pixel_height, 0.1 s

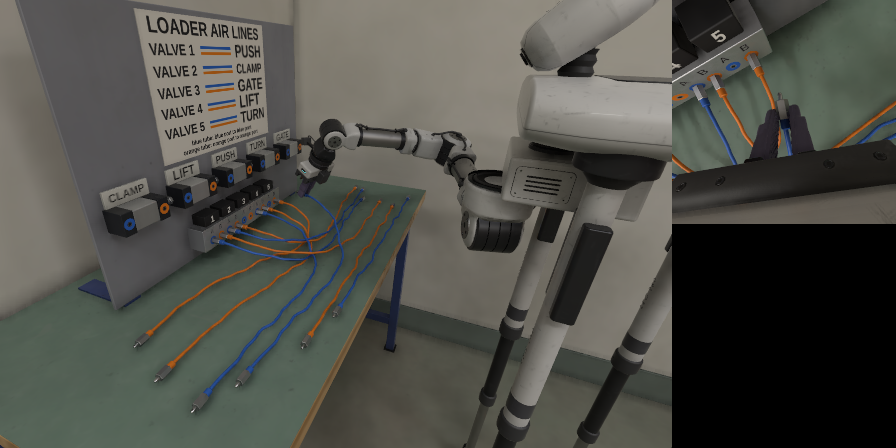R -91 394 1030, -39 87 30, 62 0 79, 14. Base. Camera 503, 1 44 90, 100 -2 0

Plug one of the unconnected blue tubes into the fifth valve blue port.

R292193105500481500486 B500500500
